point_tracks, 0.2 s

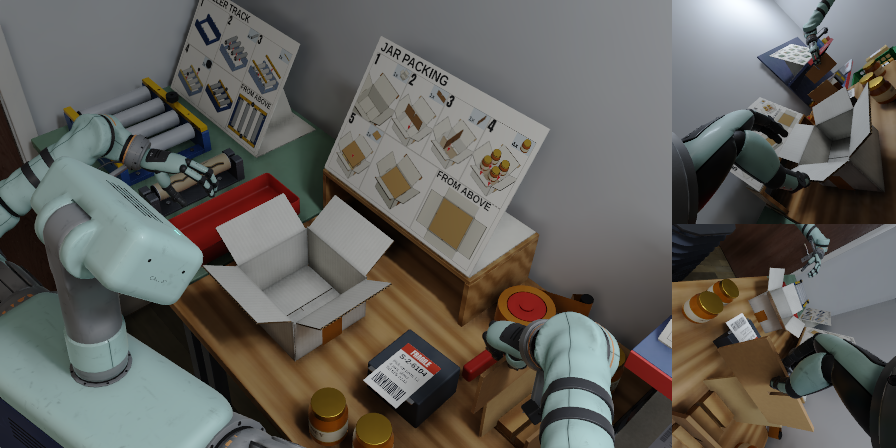R 242 192 1001, 23 52 82, -66 -54 52, 1, tips 12 32 104, 17 46 105, 3 46 105. L -255 -51 1299, 49 70 51, -85 27 45, 56, tips 13 -5 104, 18 -73 105, 4 -74 105. Base. Camera 1084, 0 -74 -68
0: (503.4, 325.1, 0.902)
1: (512.5, 363.9, 0.995)
2: (500.6, 354.3, 1.006)
3: (0.012, 0.032, 0.104)
4: (0.017, 0.046, 0.105)
5: (0.003, 0.046, 0.105)
10: (154.3, 145.3, 1.237)
11: (179.7, 201.0, 1.316)
12: (211.4, 189.0, 1.282)
13: (0.013, -0.005, 0.104)
14: (0.018, -0.073, 0.105)
15: (0.004, -0.074, 0.105)
base: (0.000, 0.000, 0.000)

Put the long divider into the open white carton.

0: (478.2, 308.4, 0.917)
1: (486.5, 345.7, 1.013)
2: (474.7, 337.9, 1.023)
3: (0.014, 0.045, 0.099)
4: (0.017, 0.037, 0.102)
5: (0.003, 0.042, 0.103)
10: (154.8, 145.2, 1.237)
11: (180.0, 200.9, 1.316)
12: (211.8, 188.9, 1.282)
15: (0.003, -0.074, 0.105)
